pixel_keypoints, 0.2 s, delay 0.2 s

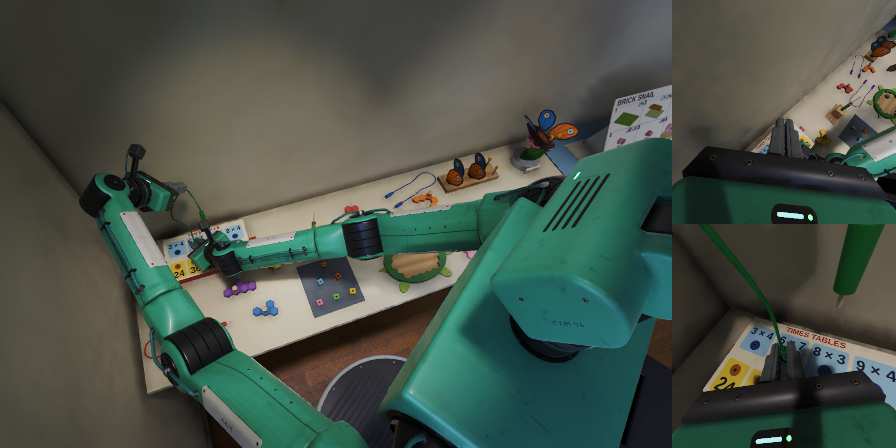R -419 59 1182, -68 -15 72, 62 -64 45, 10. L -384 -90 972, 34 -17 92, 85 46 -23, 1. Base. Camera 1108, 6 -53 -85

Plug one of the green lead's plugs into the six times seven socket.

R378539503355536501366521507 L304451503345446503342442501
